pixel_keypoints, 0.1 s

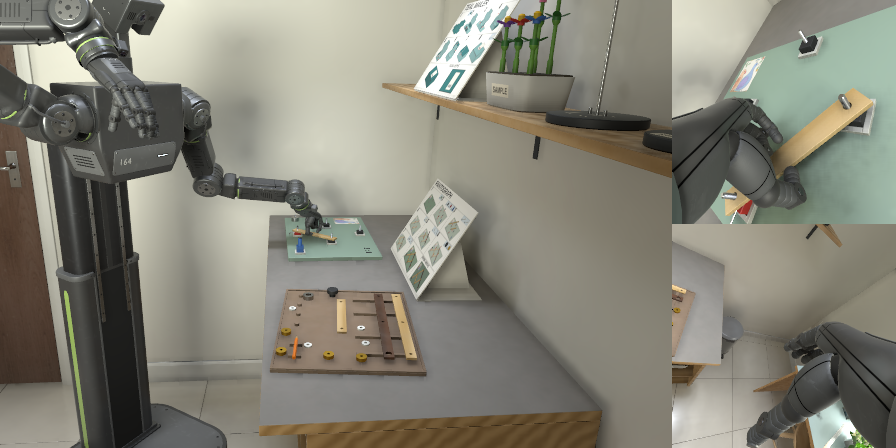R -344 -161 896, -3 95 30, 87 18 -47, 81, tips 13 -10 103, 18 89 104, 3 90 105, -11 90 102, -24 88 86. L -80 39 1940, -1 96 28, -54 24 -81, 18, tips 14 -18 91, 14 -61 92, 5 -37 60, -8 -34 51, -18 -33 47. Base. Camera 657, 3 -95 -30

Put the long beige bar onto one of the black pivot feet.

R291247500 L477452494t500500500i500500500m500501503r500500502l501501502 B500500500
